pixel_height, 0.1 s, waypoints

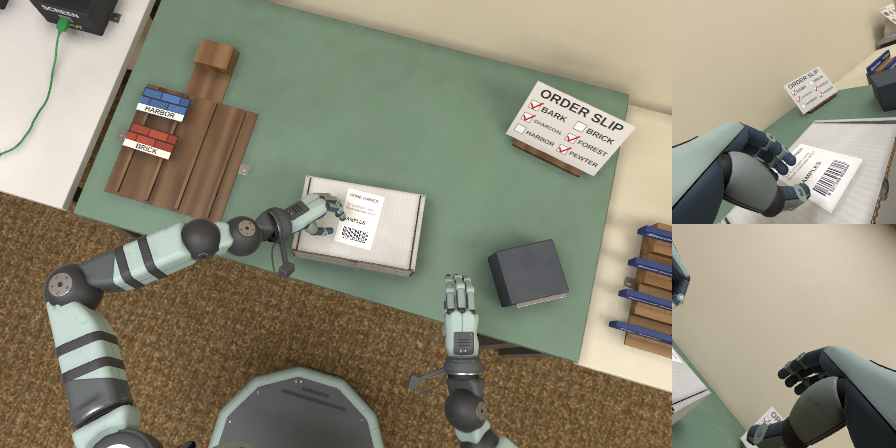R 193 1027 117, 0 58 82, -1 -81 58, 55, tips 12 5 104, 17 73 106, 4 73 105, -11 73 102. L -15 1072 259, 53 84 -7, -60 32 -73, 21, tips 13 -22 104, 17 -56 105, 3 -56 105, -11 -57 102. Base. Camera 1190, -1 97 23, 100 1 0

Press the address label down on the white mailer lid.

R448292164500500500501t500500500i500500500m500500500r500500500 L344229092501499500498t500500500i500500500m500500500r500500500 B500500500
